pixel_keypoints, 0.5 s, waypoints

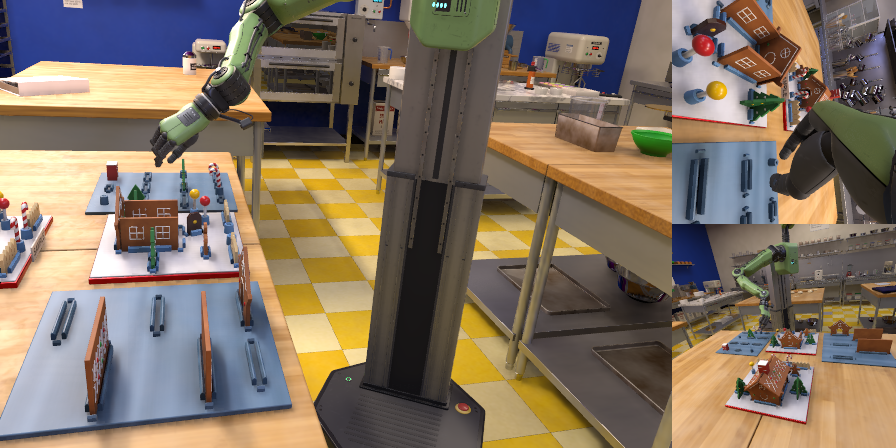R -381 -142 1258, -56 62 55, -48 30 -82, 11, tips 15 29 124, 15 66 126, 6 44 74, -10 40 66. Base. Camera 471, 8 -93 -36

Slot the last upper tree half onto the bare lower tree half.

R351343542348394554338394565t500500500i500500499m500500500r500500500 B500500500
